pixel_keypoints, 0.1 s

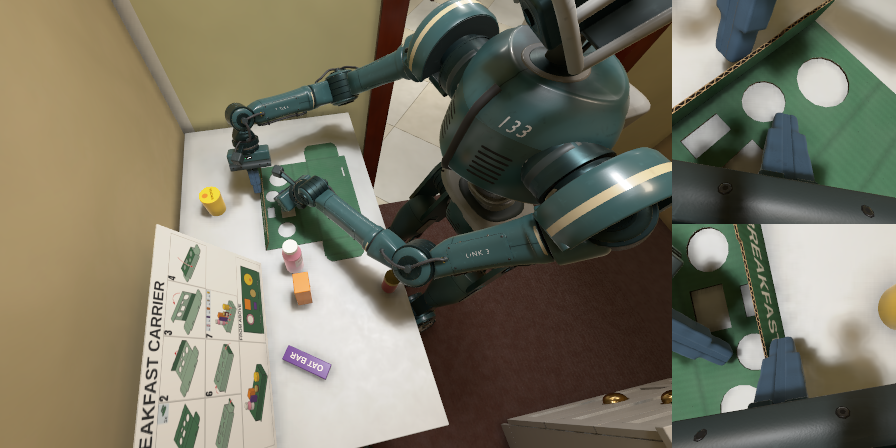R -233 -106 918, 6 80 59, -98 16 -11, 0. L -159 -91 945, -50 -5 86, 69 -63 36, 0. Base. Camera 791, 1 -50 -86

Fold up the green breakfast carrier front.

R403390495416446495409448495 L462448487449447490443455486 B500500500
